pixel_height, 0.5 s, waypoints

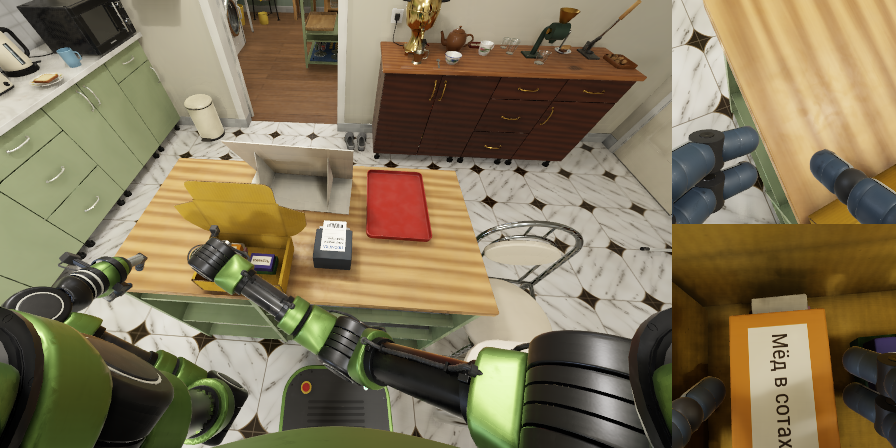R -328 677 358, 3 88 47, 100 0 -6, 68, tips 0 -43 145, 12 42 147, -12 42 147. L -508 573 251, -33 85 40, 54 -17 82, 29, tips 0 24 146, 12 -23 146, -12 -23 147. Base. Head 0 54. Camera 745, 0 81 58, 100 0 0

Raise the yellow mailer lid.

R225248129501500501501t500500500i500501500m500501500 L130275173500500500499i500500500m500500500
